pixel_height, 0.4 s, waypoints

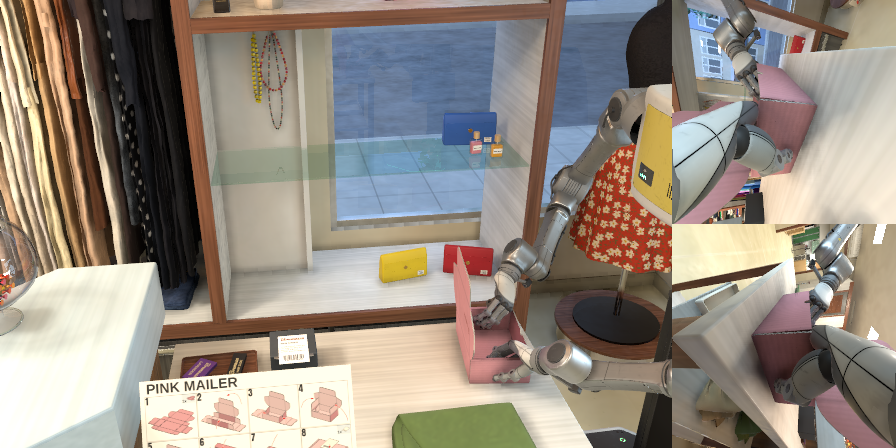R 380 1090 1539, -71 69 -14, 6 -13 -99, 4, tips 17 43 132, 25 62 134, 6 64 135, -12 65 131. L 371 1091 1302, -67 73 12, -9 8 -99, 3, tips 19 -51 131, 25 -69 135, 7 -70 135, -12 -71 131. Base. Camera 1118, -1 45 89, 100 3 0

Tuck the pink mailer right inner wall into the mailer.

R479324016499497512496t501514495i499491496m500494497r500496498 L494378022499499502497t503470481i498520492m499512496r500505499 B500499499
